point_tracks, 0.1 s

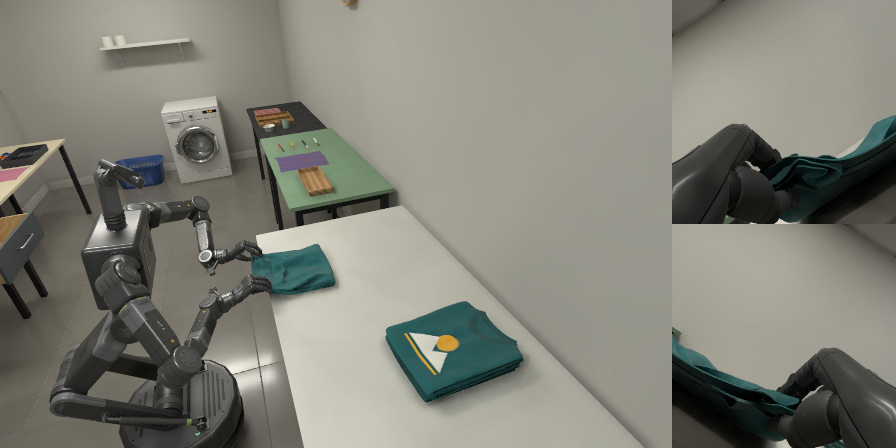R -269 240 1555, 80 16 58, 36 -90 -25, 4, tips 15 34 125, 22 53 126, 4 53 127, -13 48 122, -28 49 109. L -333 141 1732, 90 32 28, -41 81 41, 3, tips 15 -35 125, 22 -52 126, 5 -52 126, -13 -48 122, -28 -49 109. Base. Camera 1817, -7 -86 -50
0: (237.0, 282.5, 1.485)
1: (265.0, 287.2, 1.558)
2: (266.9, 282.0, 1.552)
3: (0.015, 0.034, 0.125)
4: (0.022, 0.053, 0.126)
5: (0.004, 0.053, 0.127)
6: (-0.013, 0.048, 0.122)
7: (-0.028, 0.049, 0.109)
10: (231.2, 247.0, 1.698)
11: (257.4, 257.4, 1.736)
12: (259.2, 253.4, 1.727)
13: (0.015, -0.035, 0.125)
14: (0.022, -0.052, 0.126)
15: (0.005, -0.052, 0.126)
16: (-0.013, -0.048, 0.122)
17: (-0.028, -0.049, 0.109)
base: (0.000, 0.000, 0.000)

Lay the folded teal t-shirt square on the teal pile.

0: (238.5, 273.8, 1.471)
1: (265.5, 281.2, 1.545)
2: (267.6, 276.8, 1.542)
3: (0.019, 0.068, 0.109)
4: (0.019, 0.032, 0.117)
5: (0.005, 0.040, 0.120)
6: (-0.013, 0.047, 0.122)
10: (232.5, 239.5, 1.682)
11: (257.8, 251.9, 1.724)
12: (259.7, 248.4, 1.717)
13: (0.019, -0.069, 0.109)
14: (0.018, -0.031, 0.116)
15: (0.005, -0.042, 0.121)
